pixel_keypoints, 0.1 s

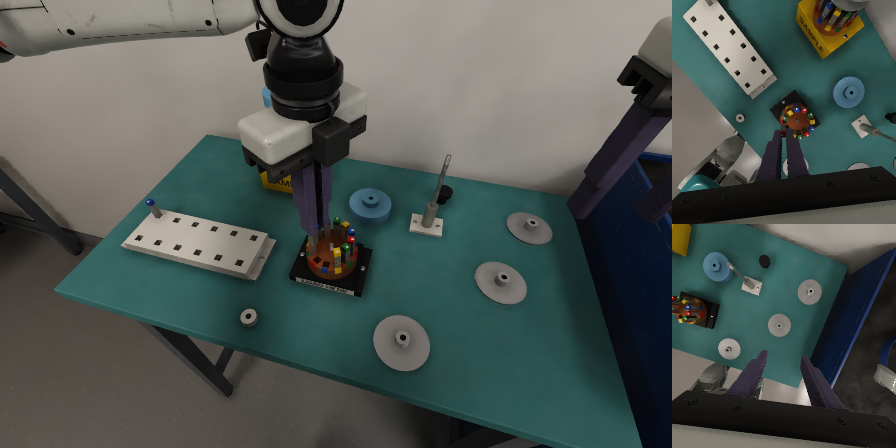R 295 -20 330, 0 66 75, 100 6 -6, 60. L -29 -5 422, 0 66 75, 71 -53 46, 9. Base. Head 5 49. Camera 462, 0 -66 -75

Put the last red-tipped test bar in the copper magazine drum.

R870305500 L474413561486507543475519554 B500500500
